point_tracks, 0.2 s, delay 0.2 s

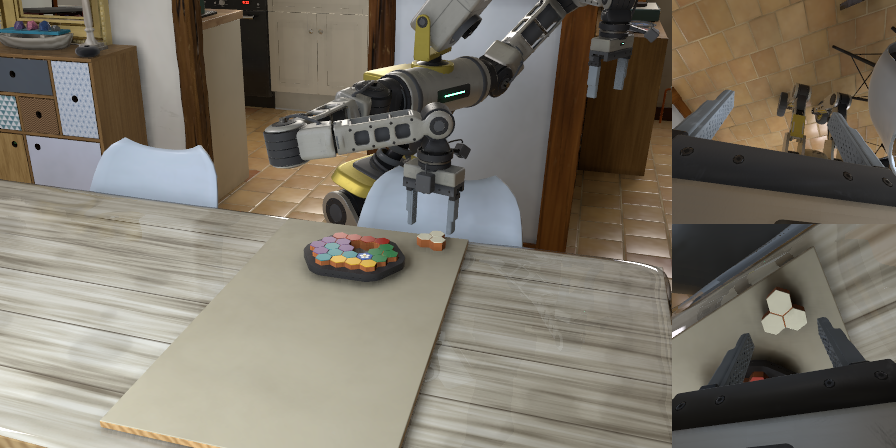R 190 -3 1434, 0 92 40, 82 23 -52, 75. L 639 -321 1695, 1 91 40, -75 27 -60, 110. Base. Camera 645, -1 -91 -40
0: (433.4, 164.6, 1.386)
1: (409.2, 216.2, 1.458)
2: (451.7, 226.9, 1.409)
10: (612.3, 35.5, 1.646)
11: (590.1, 91.7, 1.656)
12: (618.9, 83.0, 1.734)
base: (0.000, 0.000, 0.000)

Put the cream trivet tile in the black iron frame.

0: (433.3, 166.9, 1.387)
1: (409.3, 218.3, 1.460)
2: (451.8, 229.0, 1.411)
10: (612.3, 35.5, 1.647)
11: (590.0, 91.7, 1.656)
12: (618.9, 83.0, 1.734)
